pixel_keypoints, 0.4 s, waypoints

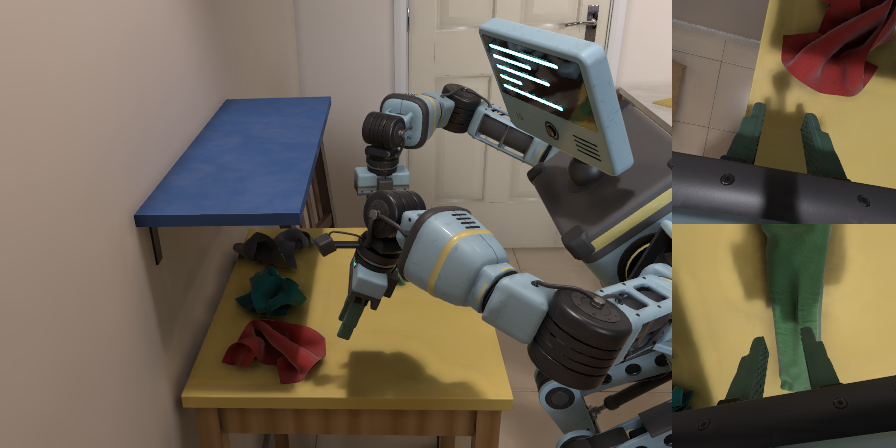R 96 -7 1443, -1 90 44, 99 -5 13, 32. L 16 159 1053, -34 84 43, 5 -44 90, 36. Base. Camera 715, -5 -90 -44

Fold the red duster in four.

R548413471530492467551489477 L536555500
